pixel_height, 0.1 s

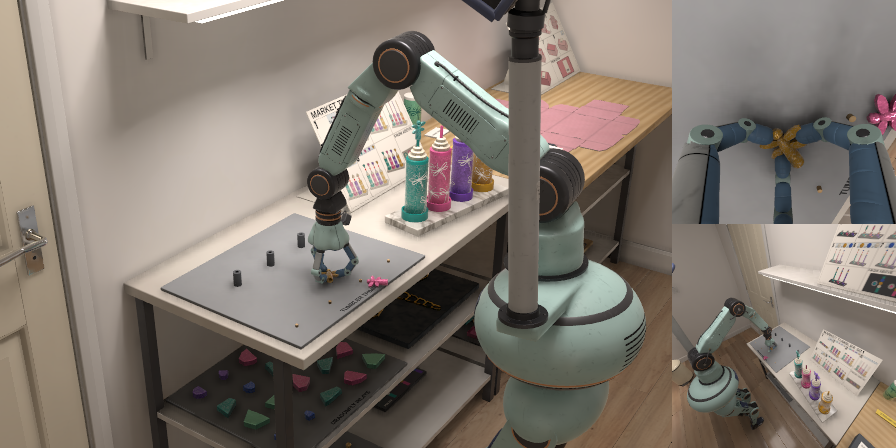R -22 1042 1835, 0 100 0, 54 0 -84, 27, tips 0 -21 131, 20 11 131, -19 9 131. Base. Camera 1057, 0 44 90, 100 0 0

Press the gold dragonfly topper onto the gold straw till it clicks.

R329268037500504500485t500506497i488494493m510496494
